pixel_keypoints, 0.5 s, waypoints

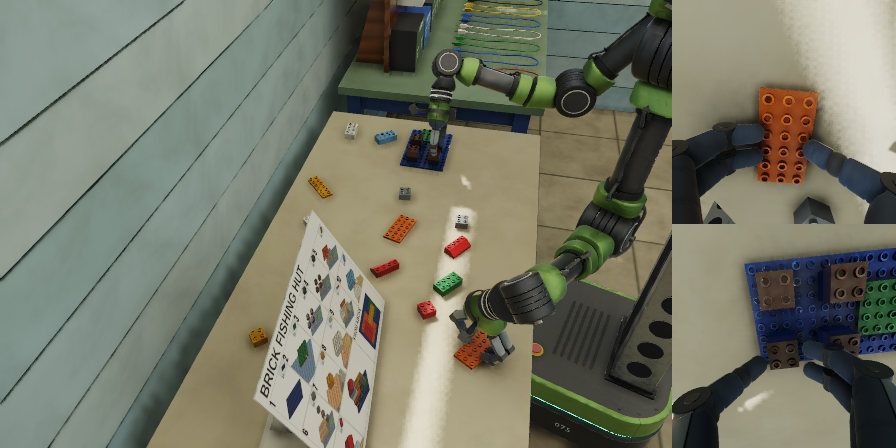R 290 -223 1596, 6 71 70, 31 -68 67, 34, tips 0 -25 144, 12 26 146, -12 26 146. L 295 259 1149, 4 74 67, -67 -48 56, 33, tips 0 25 130, 12 -25 130, -12 -25 130. Base. Camera 1724, -4 -74 -67

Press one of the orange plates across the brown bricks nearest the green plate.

R642302489630364491644351487t500495500i500504500m500504500 L646592501631641497645657504t500495498i500505499m500504499 B500500500
